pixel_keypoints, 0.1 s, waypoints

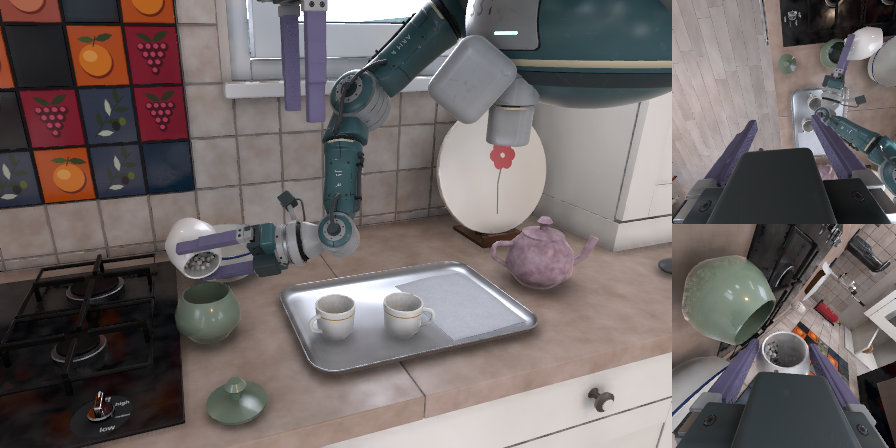R -218 59 751, -97 19 15, -23 -55 -80, 73. L -34 -126 500, 0 93 36, -32 -34 88, 80. Camera 449, 0 -93 -36

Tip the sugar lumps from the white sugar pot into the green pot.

R435540496374571496350544497 L463137500
